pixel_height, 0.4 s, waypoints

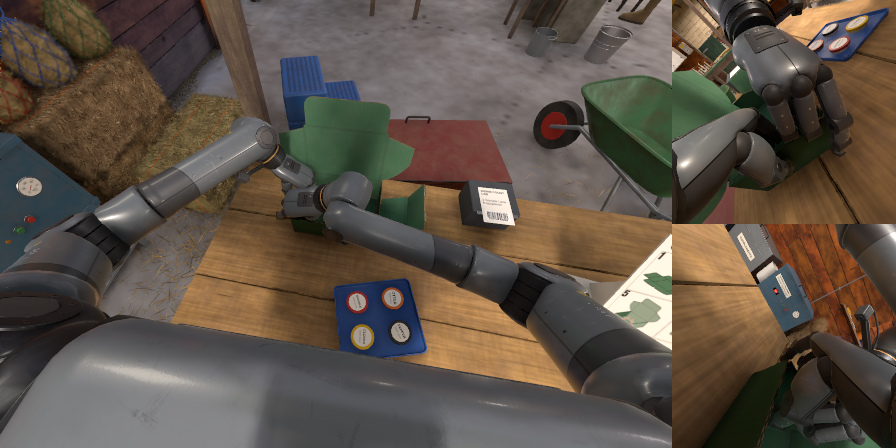R -99 576 378, -13 92 38, -99 -15 3, 48, tips 17 2 124, 28 91 125, 6 43 74, -13 41 67. L -100 586 435, -4 100 2, -98 -5 17, 3, tips 17 -36 123, 24 -56 123, 6 -56 122, -14 -43 56. Base. Head 9 59. Camera 635, 0 85 52, 100 0 0

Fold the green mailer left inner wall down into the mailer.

R299212071498500497499t500500500i500499501m500499503r500500500 L299202035498500501498t504469485i499513495m500510496r500500500 B500500500 E498500
